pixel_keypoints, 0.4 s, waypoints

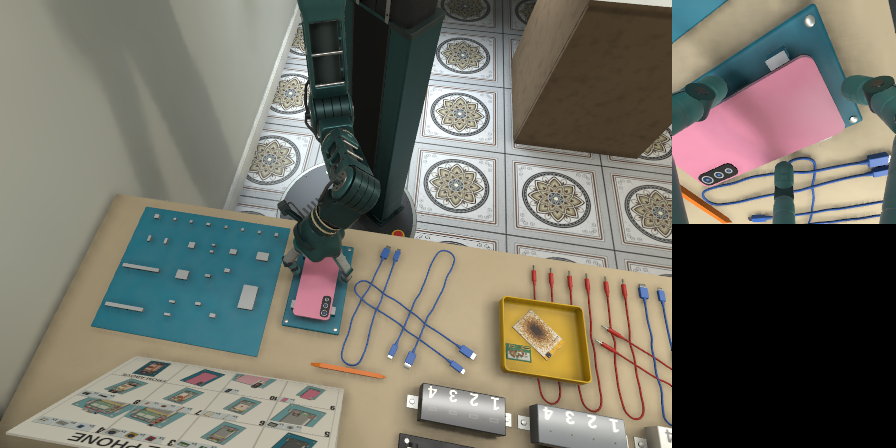R -30 77 890, 2 48 88, 94 -30 15, 98, tips 0 -57 153, 49 28 153, -50 29 153. Base. Camera 860, -1 -48 -88

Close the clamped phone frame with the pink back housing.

R480521473463570479503550474t500517494i487492496m513492497 B500500499
